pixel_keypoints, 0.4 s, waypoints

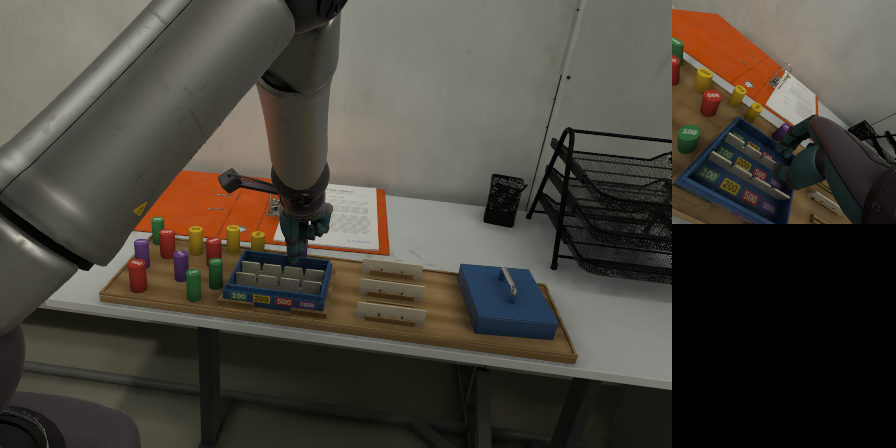R -70 46 926, -9 84 54, 9 -53 84, 13, tips 15 32 124, 24 61 126, 6 61 125, -10 40 65, -22 40 58. Base. Camera 538, 8 -89 -44

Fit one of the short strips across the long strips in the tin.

R559484424549591427550574425t500500500i500500500m500500501r500500501l501499502 B500500500
